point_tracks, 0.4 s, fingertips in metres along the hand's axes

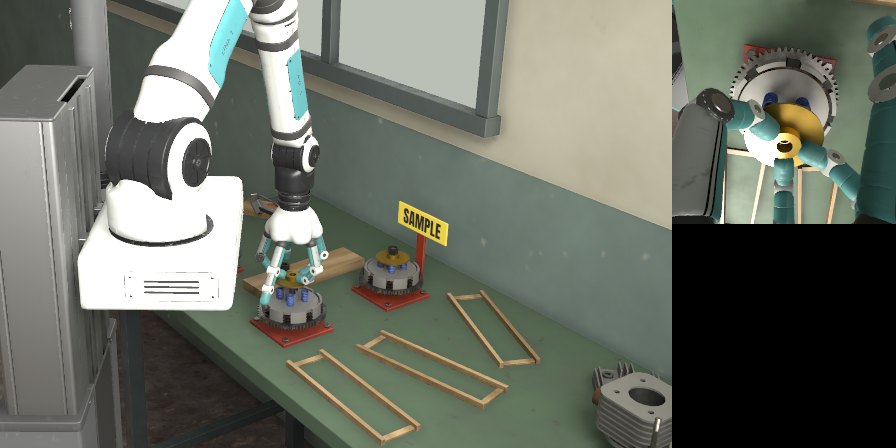R -81 104 1788, -3 92 39, 99 8 -10, 23, tips 0 -20 132, 96 -31 141, 12 16 133, -11 16 133, -103 -33 138. Base. Camera 904, 4 -92 -39
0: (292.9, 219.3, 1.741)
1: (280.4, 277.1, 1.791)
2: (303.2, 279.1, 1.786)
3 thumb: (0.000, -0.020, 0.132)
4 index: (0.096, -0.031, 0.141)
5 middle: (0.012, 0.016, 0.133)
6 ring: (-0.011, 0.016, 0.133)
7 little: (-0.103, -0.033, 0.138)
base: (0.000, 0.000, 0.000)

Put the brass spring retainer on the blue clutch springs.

0: (292.9, 223.3, 1.745)
1: (284.2, 281.1, 1.794)
2: (299.3, 282.4, 1.791)
3 thumb: (0.000, -0.017, 0.131)
4 index: (0.096, -0.031, 0.142)
5 middle: (0.010, 0.014, 0.131)
6 ring: (-0.009, 0.013, 0.131)
